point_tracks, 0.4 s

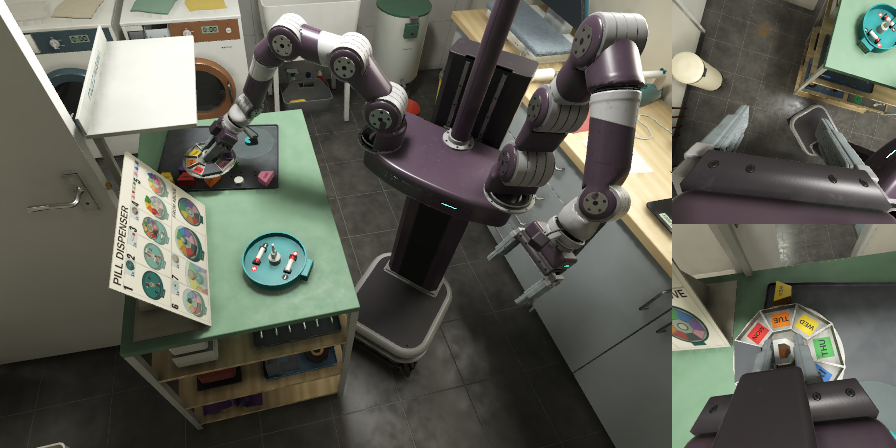R -415 -228 1310, -70 59 40, -31 -76 57, 28. L 352 108 825, -45 64 62, -31 -76 57, 94. Base. Camera 1009, 4 -62 -79
0: (228.6, 127.0, 1.262)
1: (207.3, 157.4, 1.296)
2: (205.3, 147.5, 1.324)
10: (554.6, 239.5, 0.751)
11: (493.4, 253.4, 0.858)
12: (524.3, 300.4, 0.793)
base: (0.000, 0.000, 0.000)

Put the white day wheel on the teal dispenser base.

0: (241.9, 139.0, 1.207)
1: (220.7, 170.7, 1.241)
2: (218.5, 166.7, 1.251)
10: (554.8, 239.6, 0.751)
11: (493.5, 253.4, 0.858)
12: (524.4, 300.4, 0.793)
